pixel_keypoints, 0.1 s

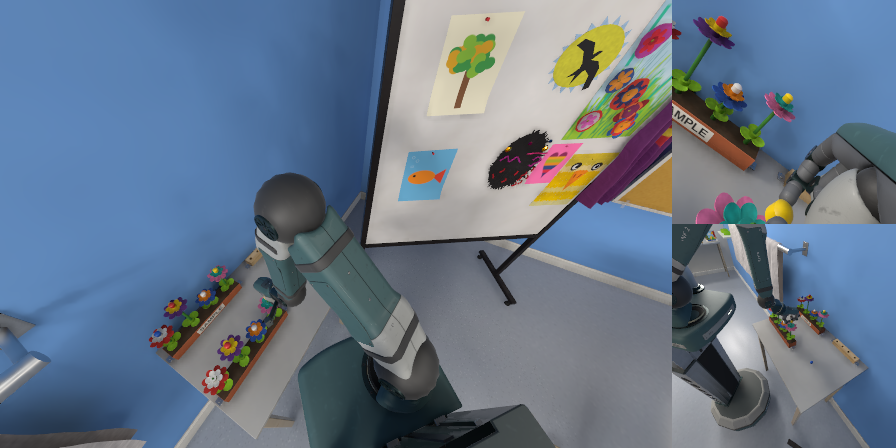R -243 256 790, -13 60 79, -79 -54 29, 5, tips 18 32 106, 18 60 108, 7 44 63. Base. Camera 962, 0 -67 -74

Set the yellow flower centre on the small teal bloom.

R425588508432611507429607503t500505498i501494497m500500501 B500500500
